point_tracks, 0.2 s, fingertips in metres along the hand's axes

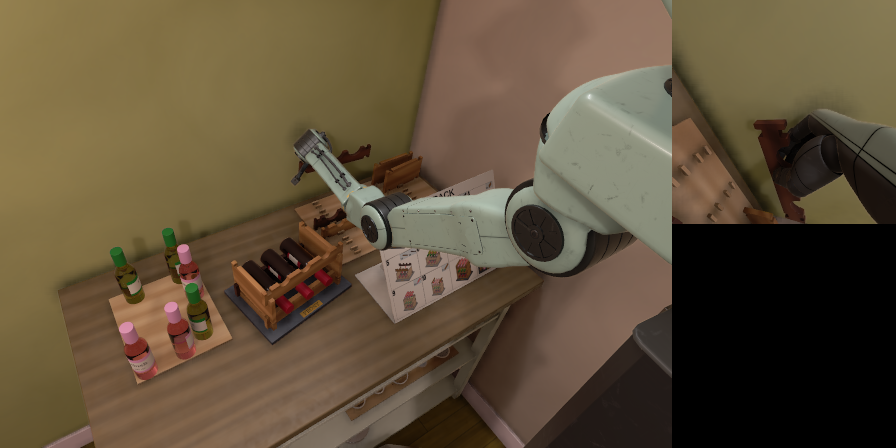R -37 -195 1383, 47 28 84, -56 -64 53, 6, tips 20 44 148, 31 69 149, 8 68 150, -13 52 68. Base. Camera 1012, 6 -71 -70
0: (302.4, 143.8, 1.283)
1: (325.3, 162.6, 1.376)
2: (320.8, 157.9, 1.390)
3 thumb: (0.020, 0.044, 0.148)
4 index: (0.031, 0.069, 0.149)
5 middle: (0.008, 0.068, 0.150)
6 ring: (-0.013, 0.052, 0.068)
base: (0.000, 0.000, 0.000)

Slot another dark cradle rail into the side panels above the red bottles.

0: (302.4, 140.3, 1.275)
1: (324.9, 158.9, 1.370)
2: (321.4, 155.3, 1.380)
3 thumb: (0.020, 0.066, 0.140)
4 index: (0.029, 0.060, 0.146)
5 middle: (0.007, 0.056, 0.144)
